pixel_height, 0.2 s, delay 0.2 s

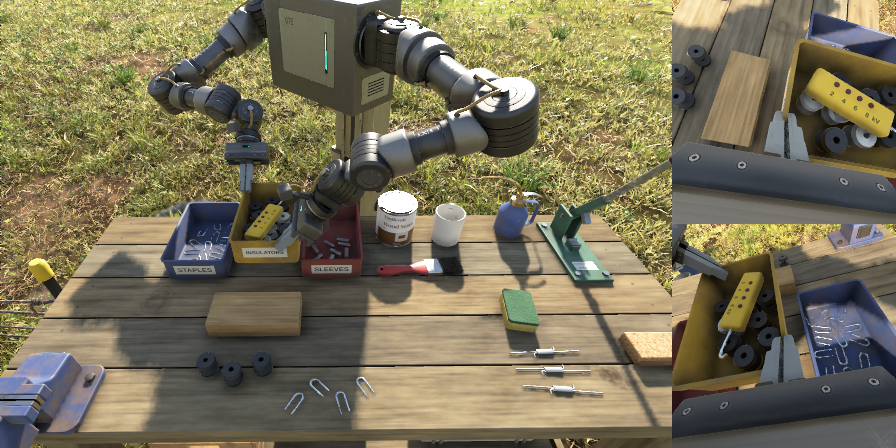R -238 550 807, 1 58 -81, -100 0 -1, 2. L -121 559 598, -64 77 -1, -1 0 100, 3. Camera 711, 0 64 77, 100 0 0

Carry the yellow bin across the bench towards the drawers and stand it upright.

R257203168499498500498 L301268156500497499498
